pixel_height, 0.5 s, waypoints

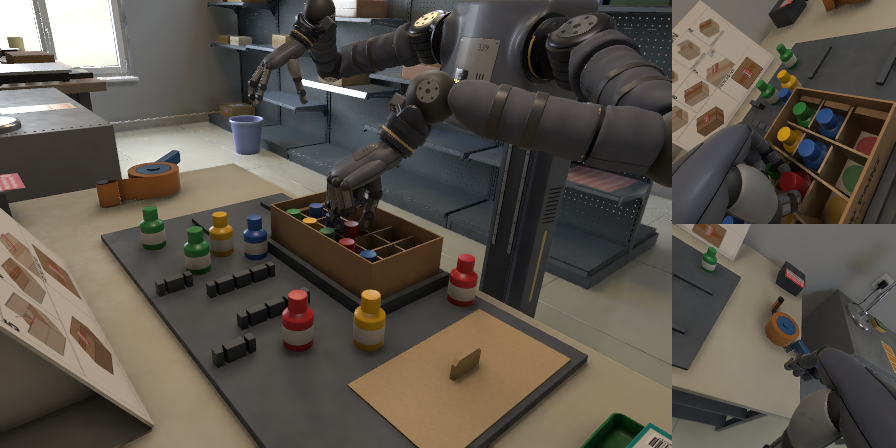R -127 195 1141, 0 100 0, -91 0 -41, 96, tips 15 -12 123, 21 106 124, 4 106 125, -13 107 122, -28 104 102. L 31 300 674, 0 100 0, 99 0 15, 9, tips 15 -29 124, 15 -63 125, 7 -44 63, -10 -43 56, -22 -42 51. Base. Camera 386, 1 41 91, 100 -3 0

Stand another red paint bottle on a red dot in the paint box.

R279099191 L352214111500500500511t500508500i500491500m500500503r500500503l500501503 B500500500
